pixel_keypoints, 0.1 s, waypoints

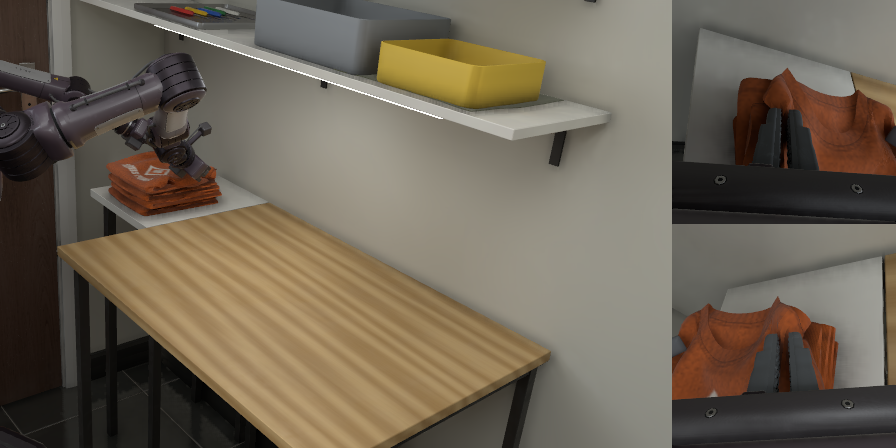R -347 -139 1926, 19 20 96, 73 63 -28, 8. L -452 -195 2032, 74 50 45, 54 -4 -84, 5. Base. Camera 722, 10 -92 -37

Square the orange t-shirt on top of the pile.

R347398500360409501371426499 L296355500337390496331394504 B500500500
